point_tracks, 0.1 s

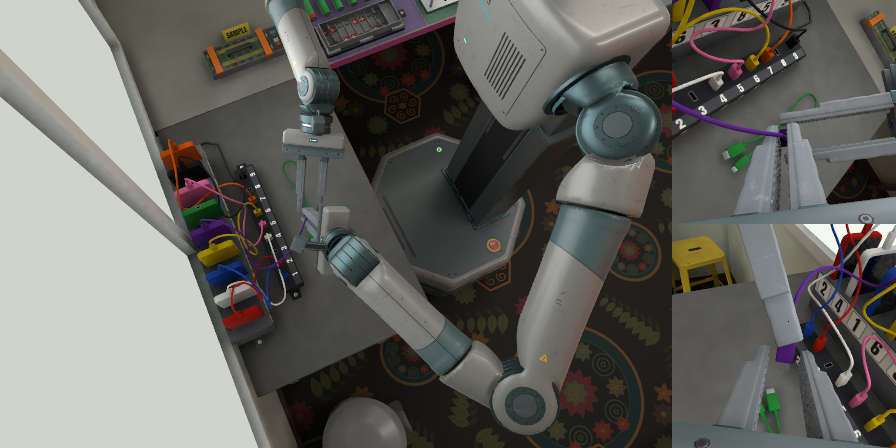R -58 -35 1144, -9 95 30, -99 -10 3, 30. L -58 -17 1116, -36 -32 88, 10 -95 -31, 8. Base. Camera 1226, 0 -29 -96
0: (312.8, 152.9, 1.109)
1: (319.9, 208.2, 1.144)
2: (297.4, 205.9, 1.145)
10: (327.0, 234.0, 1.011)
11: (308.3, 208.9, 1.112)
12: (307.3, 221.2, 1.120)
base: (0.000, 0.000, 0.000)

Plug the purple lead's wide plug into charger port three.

0: (313.3, 147.7, 1.105)
1: (320.4, 203.3, 1.141)
2: (297.8, 201.0, 1.142)
10: (327.0, 233.9, 1.011)
11: (308.1, 210.5, 1.113)
12: (307.4, 219.4, 1.119)
